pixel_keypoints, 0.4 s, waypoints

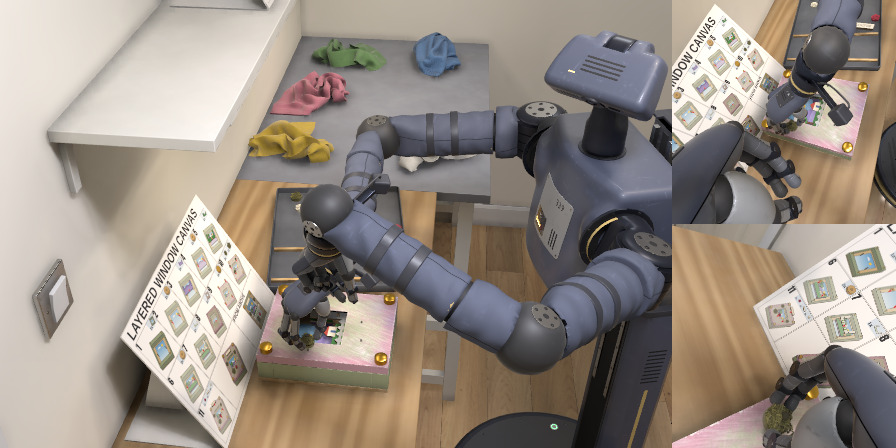R -53 216 1514, 2 81 59, -87 30 -39, 22, tips 15 28 124, 24 64 125, 6 66 125, -10 43 56, -22 42 51. L 18 108 1250, 39 79 46, 55 20 -81, 4, tips 15 -37 125, 24 -56 125, 6 -56 125, -10 -40 67, -22 -39 60. Base. Camera 1165, -2 -81 -59

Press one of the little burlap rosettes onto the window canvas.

R470605506478672504465680508t501509497i499495499m500495498r500500500l501499501 L480511500514603501507598498t500500500i500500500m500500500r500500500l500500500 B500500500
